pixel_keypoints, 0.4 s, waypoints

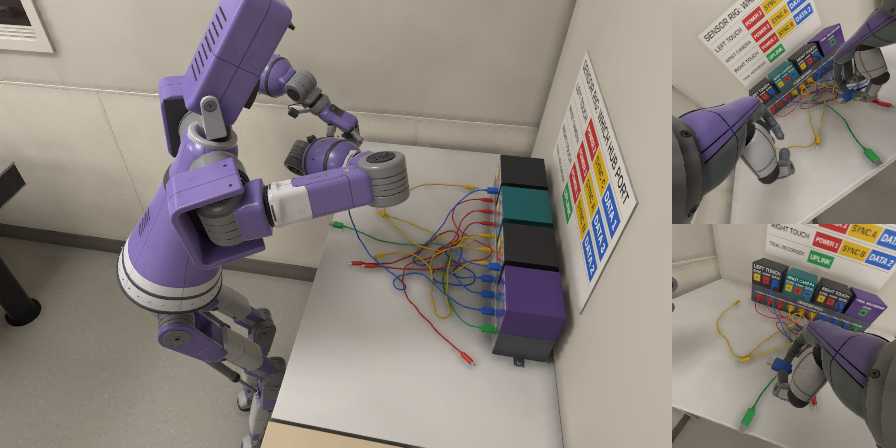R 44 -65 1371, 11 46 88, 97 15 -20, 5, tips 19 32 107, 18 60 108, 6 45 63, -10 43 56. L 34 -212 1454, 20 76 62, -92 -8 39, 7, tips 17 -31 106, 18 -63 108, 6 -43 74, -10 -40 66. Base. Camera 1041, -3 -72 -69

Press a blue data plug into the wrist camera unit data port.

R511427500513462500518464501t501511494i502489494m500500500r500500500 L503333500t500500500i500500500m500500500r500500500 B514499500
